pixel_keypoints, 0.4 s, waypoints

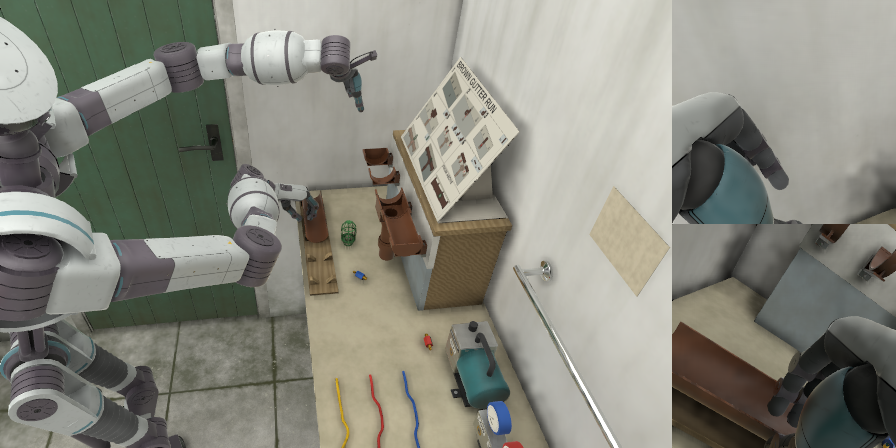R -112 -31 1681, 28 69 66, 95 -29 -9, 17, tips 21 39 153, 33 76 154, 9 77 155. L 72 -390 1543, 31 68 66, 12 66 -74, 19, tips 22 -31 153, 22 -85 155, 8 -54 93. Base. Camera 1161, 2 -75 -66

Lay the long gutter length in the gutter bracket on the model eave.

R456453506462494506472489506t500500500i500500500m500500500 L511267500t500500500i500500500m500500500
